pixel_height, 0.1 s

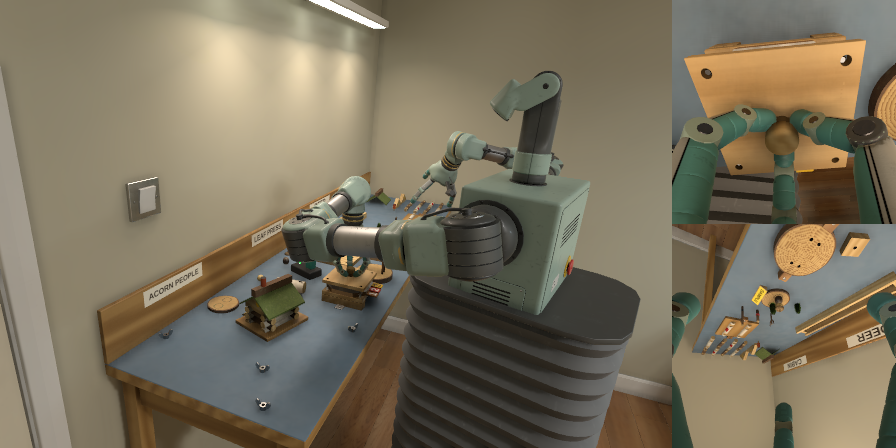R 346 348 1444, -21 79 58, -89 -40 22, 140, tips 0 -78 147, 67 39 147, -68 39 147. L 67 517 1129, 2 100 1, -4 -1 100, 16, tips 0 14 144, 14 -8 144, -15 -9 144. Base. Camera 597, 2 31 95, 100 -5 0

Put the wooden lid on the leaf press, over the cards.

R429192250500500500501t500500500i499500500m500500501 L349273073500500500485t500497499i487501494m512505493 B500500500
